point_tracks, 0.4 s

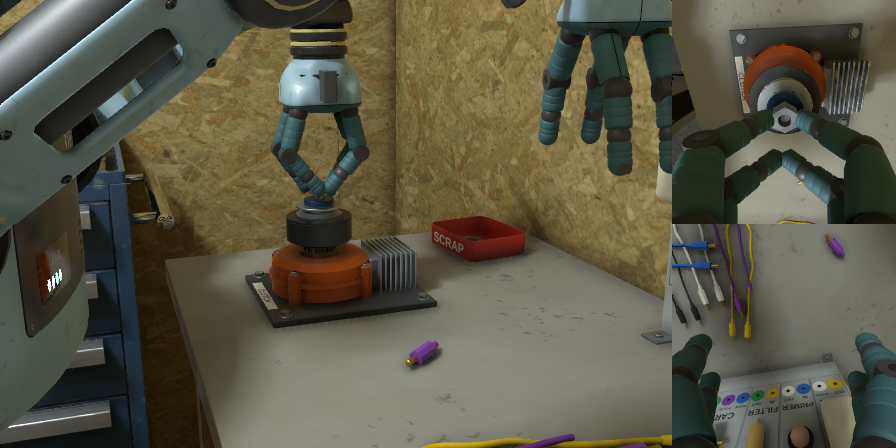R 204 -64 592, 2 97 26, -11 -25 96, 112, tips 19 -66 131, 19 66 131, -19 66 131, -19 -66 131. L -16 -45 845, 2 97 26, 97 -8 23, 13, tips 19 15 131, 19 -14 130, -19 -7 128, -19 5 127. Base. Camera 313, -2 -97 -26
0: (615.1, -26.6, 0.561)
1: (645.9, 153.8, 0.528)
2: (568.5, 127.3, 0.655)
3: (0.019, -0.066, 0.131)
4: (0.019, 0.066, 0.131)
5: (-0.019, 0.066, 0.131)
6: (-0.019, -0.066, 0.131)
10: (318.3, 69.4, 0.814)
11: (335.6, 180.9, 0.849)
12: (305.6, 182.9, 0.842)
13: (0.019, 0.015, 0.131)
14: (0.019, -0.014, 0.130)
15: (-0.019, -0.007, 0.128)
16: (-0.019, 0.005, 0.127)
base: (0.000, 0.000, 0.000)

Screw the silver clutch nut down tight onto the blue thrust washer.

0: (614.9, -26.6, 0.561)
1: (645.8, 153.7, 0.529)
2: (568.4, 127.2, 0.655)
10: (299.2, 71.1, 0.822)
11: (308.0, 183.9, 0.845)
12: (296.8, 181.2, 0.860)
13: (0.019, 0.002, 0.126)
14: (0.019, 0.005, 0.122)
15: (-0.019, 0.002, 0.124)
16: (-0.019, -0.004, 0.123)
